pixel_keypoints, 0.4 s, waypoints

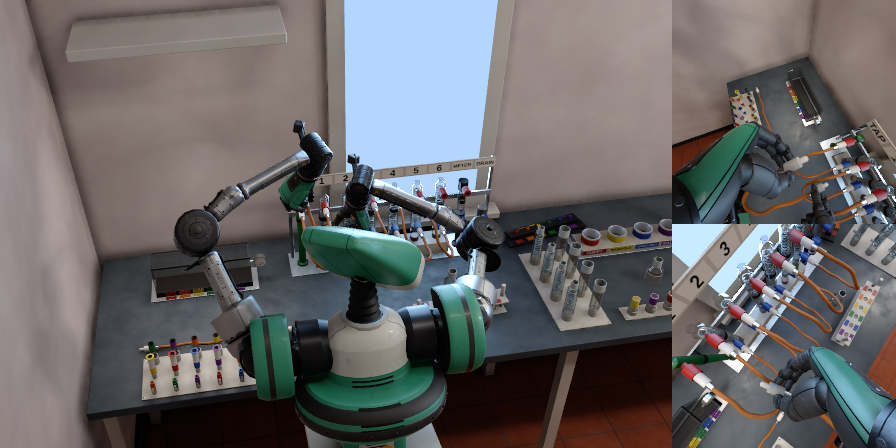R 2 16 2010, -69 51 52, 71 34 61, 9, tips 14 34 124, 23 58 126, 6 59 124, -10 43 56, -22 42 51. L -78 -59 1881, 33 37 87, 88 -46 -13, 9, tips 13 -34 124, 24 -58 126, 6 -58 125, -10 -42 56, -22 -41 51. Base. Camera 1520, -2 -79 -62

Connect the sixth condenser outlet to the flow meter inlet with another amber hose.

R527468495494501500500503497t504521492i498486495m500492496r500500500l501499500 L455439509474471508467476507t504479492i498511496m500509495r500501501l500500500 B500500500
